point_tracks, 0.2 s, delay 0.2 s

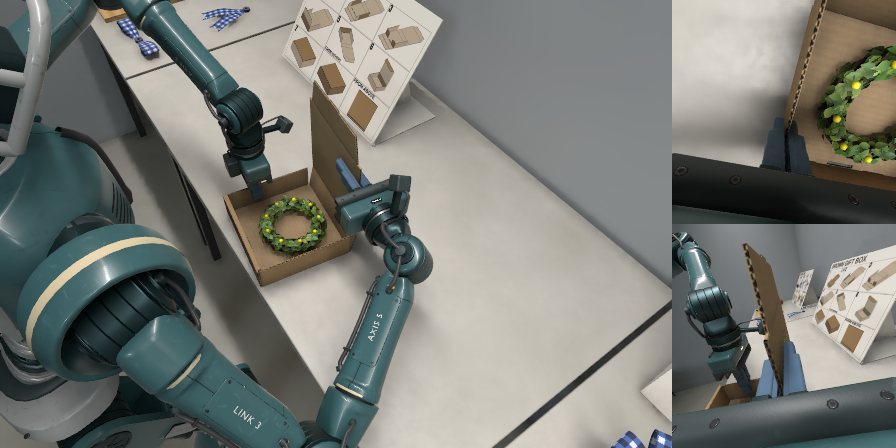R 15 -98 800, -44 -72 53, 90 -34 27, 2. L -163 -65 960, -1 60 80, 44 72 -53, 2. Base. Camera 1616, 1 -60 -80
0: (378.3, 215.8, 0.736)
1: (338.0, 167.2, 0.797)
2: (349.8, 163.1, 0.803)
10: (246.5, 148.2, 0.864)
11: (256.8, 194.7, 0.954)
12: (253.0, 187.2, 0.966)
base: (0.000, 0.000, 0.000)

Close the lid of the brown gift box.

0: (373.2, 217.9, 0.737)
1: (334.1, 169.3, 0.799)
2: (344.7, 165.4, 0.804)
10: (247.4, 148.3, 0.863)
11: (257.7, 194.8, 0.954)
12: (254.2, 188.1, 0.965)
